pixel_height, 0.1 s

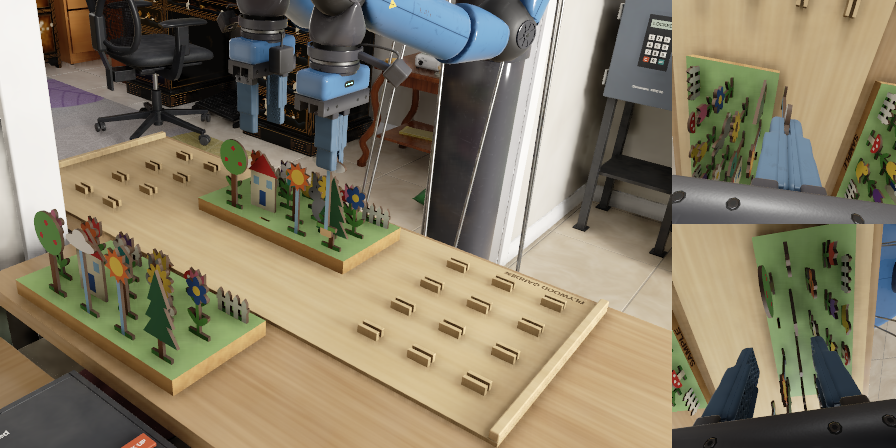R -94 329 993, 0 100 -1, 59 1 81, 50. L 10 334 853, 0 100 0, -62 0 -78, 3. Base. Camera 516, 2 45 89, 100 -5 0

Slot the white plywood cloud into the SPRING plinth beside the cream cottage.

R242111186500500501500 L296149181500500501497 B500500500
